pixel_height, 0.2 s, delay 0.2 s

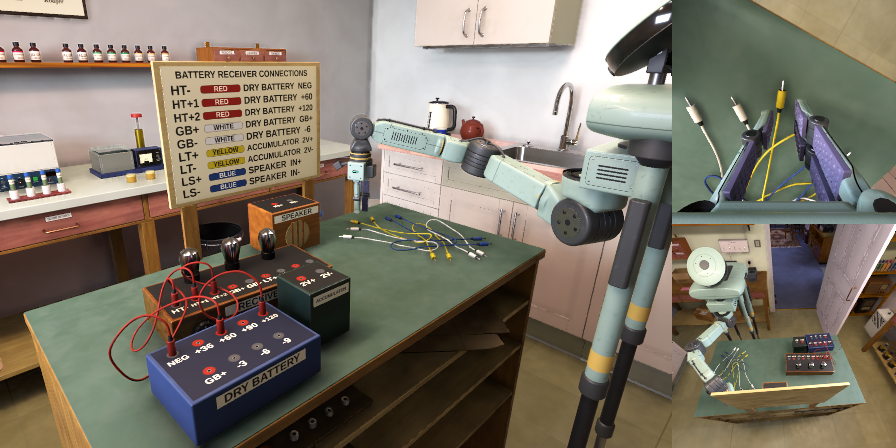R 75 425 1307, 0 100 0, 38 0 93, 25. Base. Camera 482, 0 35 94, 100 -1 0

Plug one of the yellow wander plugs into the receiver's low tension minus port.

R358209048500507500493
